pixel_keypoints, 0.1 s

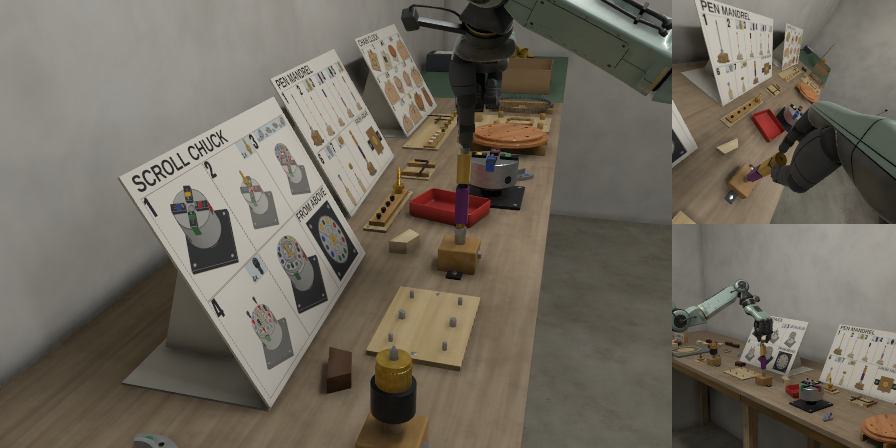R 195 -139 968, 3 92 39, 19 -39 90, 13, tips 19 32 148, 22 75 150, 8 54 78, -13 50 70. Base. Camera 468, -2 -92 -38

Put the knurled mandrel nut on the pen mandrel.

R632239500628365502628358498t487503500i512498500m500500502r500500501 B500500500
